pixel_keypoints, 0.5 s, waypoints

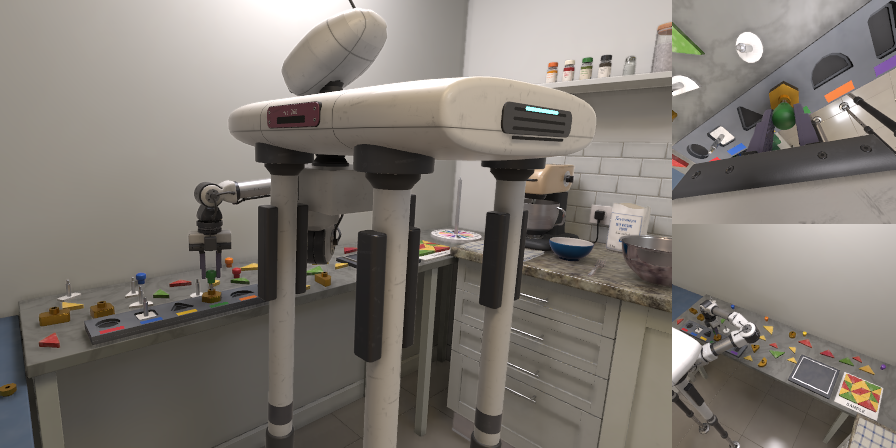R -351 139 1150, -3 98 19, 95 -3 31, 28. Base. Camera 1320, 2 -98 -19

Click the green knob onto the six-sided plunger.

R374518503371581506379580499 B499500500
